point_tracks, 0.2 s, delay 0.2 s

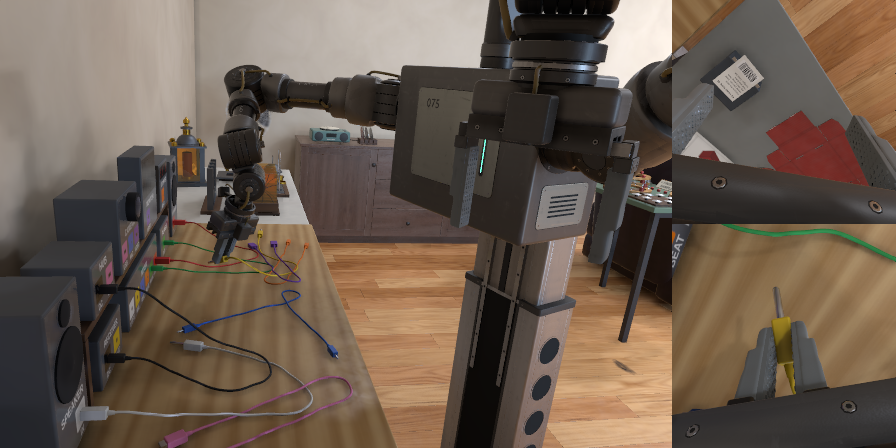R -276 79 1195, -39 84 38, 59 -8 80, 14. L 163 4 432, -6 95 30, 77 23 -60, 110. Base. Camera 534, 6 -95 -29
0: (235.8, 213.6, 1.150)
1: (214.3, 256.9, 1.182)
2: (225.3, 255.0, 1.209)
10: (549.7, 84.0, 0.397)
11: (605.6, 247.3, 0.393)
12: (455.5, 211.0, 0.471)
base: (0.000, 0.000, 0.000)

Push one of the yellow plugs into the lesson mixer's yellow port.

0: (231.5, 228.2, 1.101)
1: (199.7, 268.6, 1.122)
2: (203.6, 266.2, 1.142)
10: (549.7, 83.9, 0.397)
11: (605.5, 247.2, 0.393)
12: (455.4, 210.9, 0.471)
